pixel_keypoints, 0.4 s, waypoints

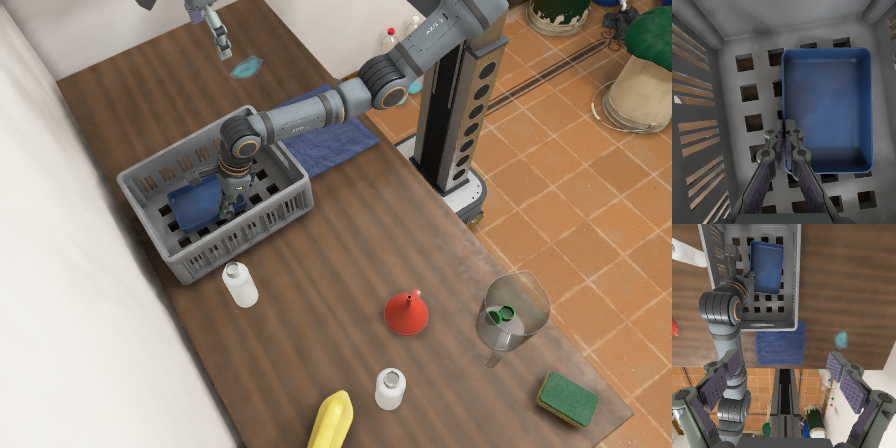R -233 -346 995, 4 49 87, -54 -72 43, 106. L -253 -31 1208, -29 61 74, -45 -77 46, 2. Camera 1076, -4 -49 -87

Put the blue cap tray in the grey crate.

R358143500391253500361195500 L397427504388476502390484505
